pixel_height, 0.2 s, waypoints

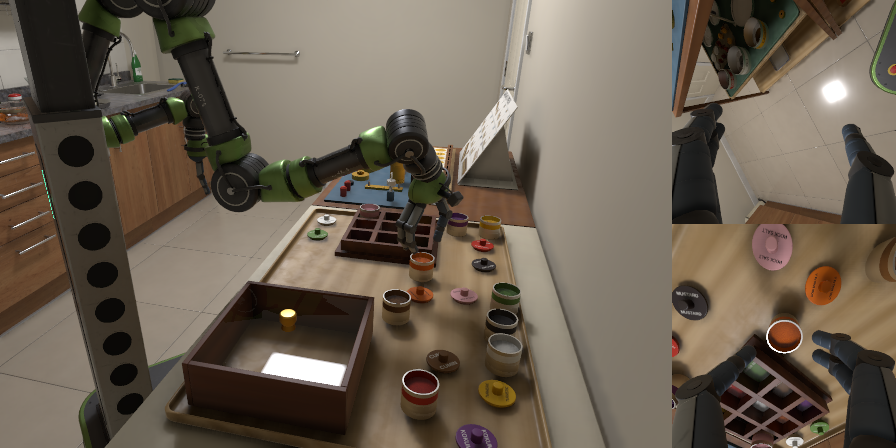R 184 417 884, 0 100 0, -81 0 -59, 62, tips 0 -40 146, 12 39 146, -12 39 146. L -351 453 1436, 47 82 32, -68 57 -46, 126, tips 0 75 145, 12 -74 147, -12 -74 147. Base. Camera 510, 0 40 92, 100 -1 0

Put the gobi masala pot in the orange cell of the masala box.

R423243084500500500495t500505500i500497500m500496500 L223173057 B500500500
